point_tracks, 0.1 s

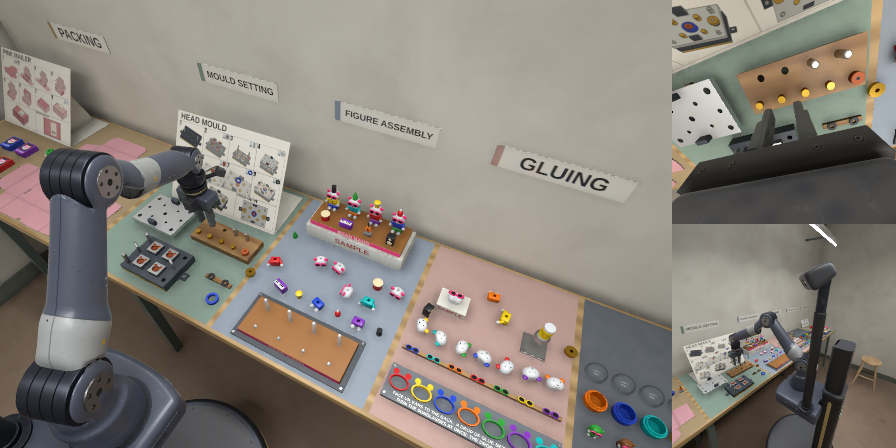R -385 -12 1136, -1 67 74, 89 35 -31, 30. Base. Camera 1736, 0 -67 -74
0: (195.1, 189.3, 1.047)
1: (199.3, 216.2, 1.144)
2: (212.3, 221.9, 1.129)
base: (0.000, 0.000, 0.000)

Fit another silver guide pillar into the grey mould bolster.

0: (212.7, 188.8, 1.053)
1: (215.6, 215.5, 1.150)
2: (228.8, 221.1, 1.135)
